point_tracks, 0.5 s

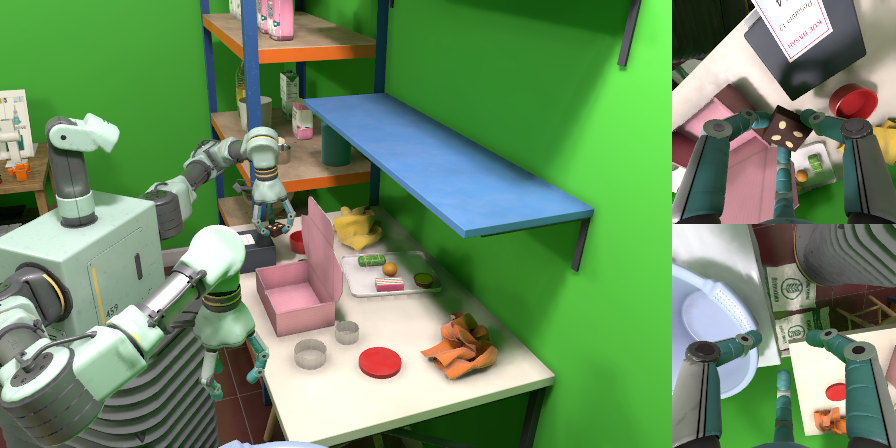R -178 254 956, -2 90 44, 34 -41 84, 58, tips 0 -37 146, 32 18 147, -32 18 146. L -168 10 1566, 7 88 46, -26 -43 86, 41, tips 0 30 147, 22 -13 145, -26 -15 147. Base. Camera 846, 1 -90 -44
0: (222.5, 316.7, 0.903)
1: (215.6, 391.7, 0.923)
2: (238.9, 361.9, 0.989)
3: (0.000, -0.037, 0.146)
4: (0.032, 0.018, 0.147)
5: (-0.032, 0.018, 0.146)
10: (267.5, 186.4, 1.510)
11: (271.3, 221.9, 1.592)
12: (275.0, 231.7, 1.539)
13: (0.000, 0.030, 0.147)
14: (0.022, -0.013, 0.145)
15: (-0.026, -0.015, 0.147)
base: (0.000, 0.000, 0.000)

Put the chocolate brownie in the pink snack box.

0: (222.6, 316.7, 0.903)
1: (215.7, 391.8, 0.923)
2: (239.0, 362.0, 0.989)
4: (0.032, 0.018, 0.146)
10: (286.5, 212.5, 1.399)
11: (297.9, 249.2, 1.475)
12: (295.0, 259.0, 1.436)
13: (0.000, 0.025, 0.146)
14: (0.019, -0.011, 0.144)
15: (-0.023, -0.012, 0.145)
